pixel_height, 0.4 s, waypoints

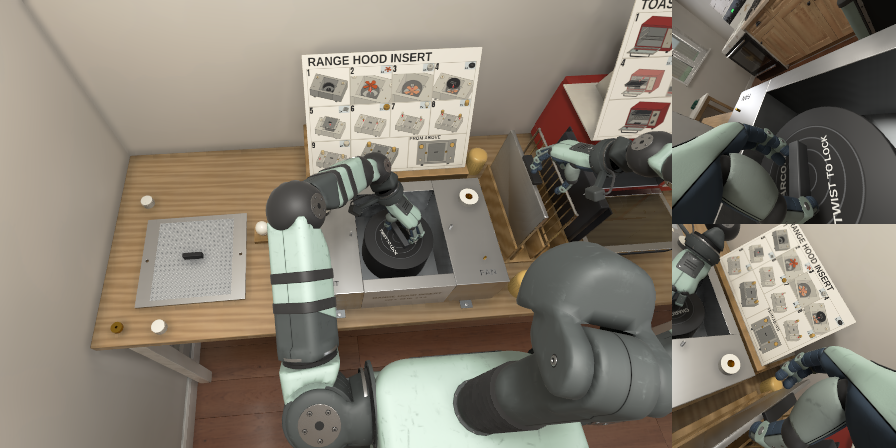R 437 657 473, 0 100 1, -50 -1 87, 48, tips 12 9 105, 20 69 106, 5 70 105, -8 34 55. L 167 862 455, 0 100 0, -86 0 52, 46, tips 13 -10 104, 20 -69 106, 5 -69 105, -8 -34 55. Base. Camera 975, 1 87 49, 100 -1 0

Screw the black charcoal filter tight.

R547177318500500500501t500500500i500500500m500500500r500500500 L400232113499570501499i500501500m500500500r500500500 B500500500
